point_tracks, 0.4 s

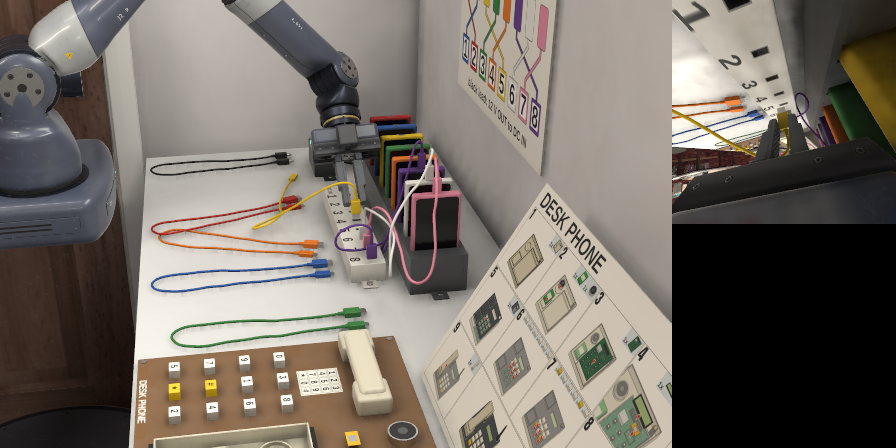R 30 -43 1570, 15 94 -30, 98 -12 14, 15. Base. Camera 1535, -1 -90 -44
0: (341.7, 130.3, 1.607)
1: (342.7, 197.8, 1.568)
2: (363.5, 195.4, 1.573)
base: (0.000, 0.000, 0.000)

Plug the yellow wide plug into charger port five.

0: (344.0, 132.9, 1.599)
1: (349.8, 200.3, 1.561)
2: (361.7, 198.9, 1.564)
